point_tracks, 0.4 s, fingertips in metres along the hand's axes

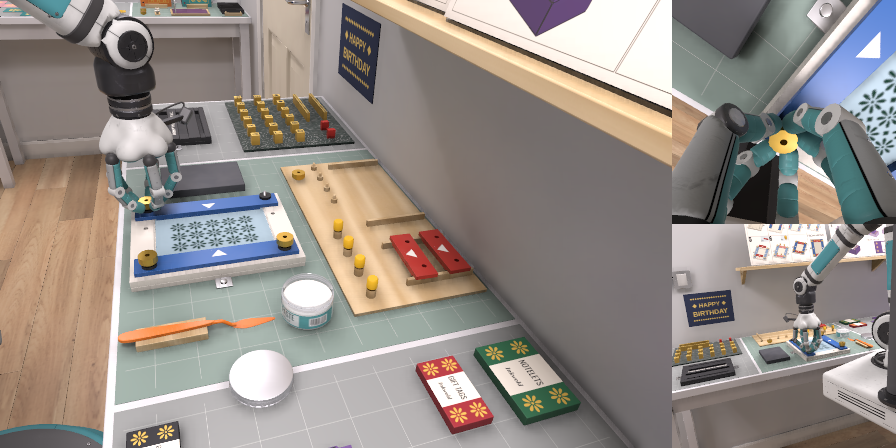R -311 -40 804, -6 84 54, 4 55 -84, 19, tips 0 -17 145, 14 -8 145, 15 9 145, -7 17 145, -18 1 145. Base. Camera 462, 6 -84 -55
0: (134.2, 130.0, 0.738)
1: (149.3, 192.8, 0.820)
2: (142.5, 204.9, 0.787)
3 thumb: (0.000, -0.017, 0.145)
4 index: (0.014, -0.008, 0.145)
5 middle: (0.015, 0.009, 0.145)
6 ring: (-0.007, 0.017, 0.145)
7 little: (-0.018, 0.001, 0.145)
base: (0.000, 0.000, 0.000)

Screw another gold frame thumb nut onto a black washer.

0: (134.1, 129.1, 0.738)
1: (151.7, 195.0, 0.812)
2: (139.6, 200.9, 0.794)
3 thumb: (0.000, -0.003, 0.138)
4 index: (-0.001, 0.011, 0.133)
5 middle: (-0.010, 0.003, 0.132)
6 ring: (-0.004, -0.008, 0.132)
7 little: (0.007, -0.011, 0.132)
